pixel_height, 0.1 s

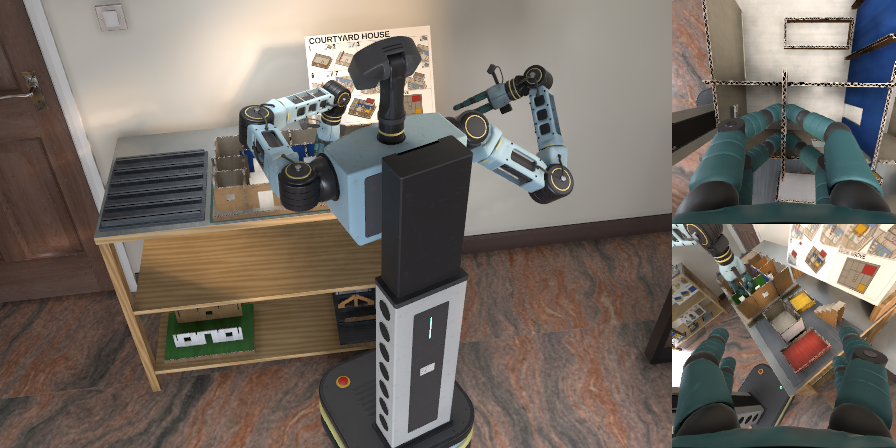R 345 1036 1712, -81 54 23, 45 32 83, 112, tips 19 -66 131, 19 66 131, -19 66 131, -19 -66 131. L -90 1183 1693, -22 97 -7, -13 4 99, 0, tips 18 7 130, 19 -6 130, -19 -6 130, -19 7 130. Base. Camera 1307, -3 65 76, 100 4 0

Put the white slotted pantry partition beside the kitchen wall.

R466108270i500500500m500500500 L322160115500500500500t500479487i500537470m500537469r500464473 B500500500
